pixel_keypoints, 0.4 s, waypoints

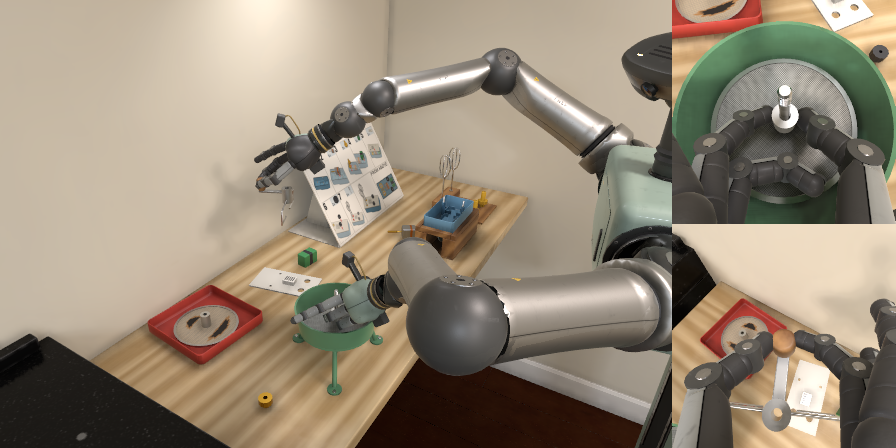R -163 -100 1157, -81 52 27, -3 -50 86, 14, tips 0 -17 144, 23 77 145, 0 15 146, -23 78 145. L 4 180 1051, -51 36 78, 75 -26 61, 17, tips 0 19 145, 23 -105 127, 0 -15 147, -23 22 98. Camera 771, -1 -88 -47

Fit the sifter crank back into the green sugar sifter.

R469388500426435505427429495t500523488i500500500m500464478r500500500 L534609501511624506491638497t500512499i500499499m500492500r500500500
